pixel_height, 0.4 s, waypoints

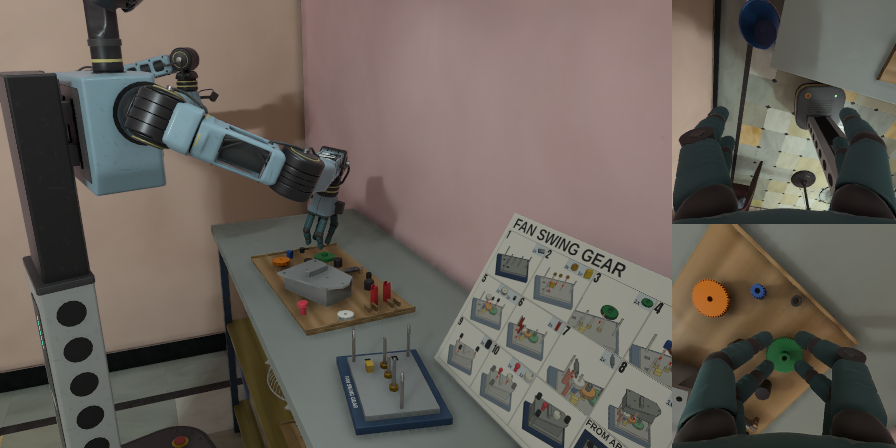R -54 496 1375, -19 98 8, 42 0 91, 22, tips 19 -19 131, 19 19 131, -19 19 131, -19 -19 131. L -430 258 1629, 0 100 0, 57 0 -82, 112, tips 19 66 131, 19 -66 131, -19 -66 131, -19 66 131. Base. Camera 555, 0 31 95, 100 1 0

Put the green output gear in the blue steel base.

R317248034500500500501i500500500m500501500r500500500 L191136297 B500500500
